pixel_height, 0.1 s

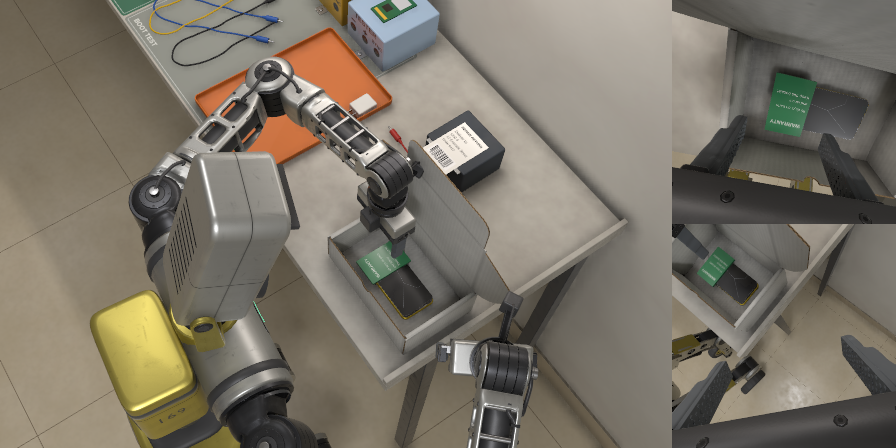R 217 1201 425, 3 91 42, 100 0 -8, 110. L 83 1335 700, 0 100 0, 56 0 -83, 73. Base. Camera 1450, 0 88 48, 100 0 0

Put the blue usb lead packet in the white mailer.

R479352249 L377213164500499500505 B500500500
